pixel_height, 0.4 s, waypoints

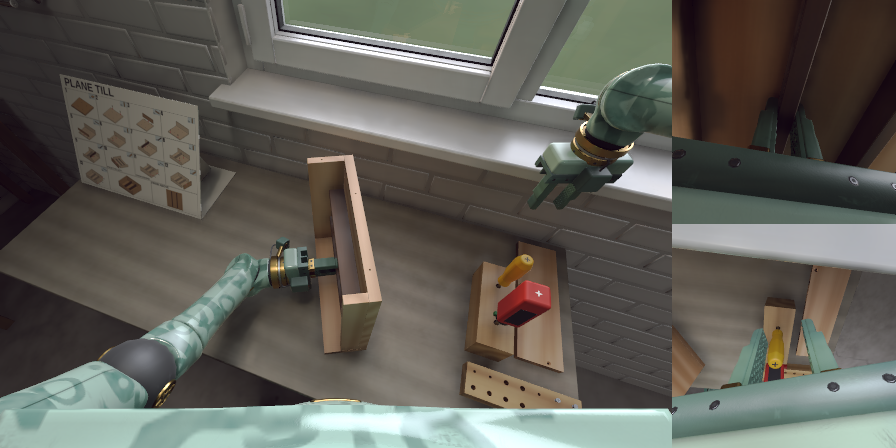R 390 443 361, 0 100 0, 100 0 0, 38. L 16 601 312, 99 -1 11, -1 -100 0, 14. Base. Head 0 55. Camera 704, 0 82 57, 100 0 0

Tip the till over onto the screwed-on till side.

R574183318500507501562 L342265103500500500524 B500500500 E500500
